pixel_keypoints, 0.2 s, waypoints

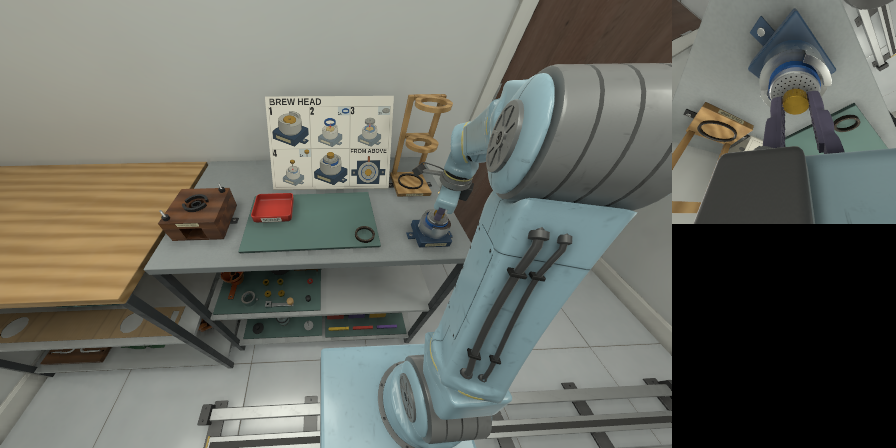R 285 -40 609, -1 68 74, -49 64 -59, 24. Base. Camera 516, 0 -68 -73

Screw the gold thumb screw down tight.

R623423496608477481603481511 B500500500
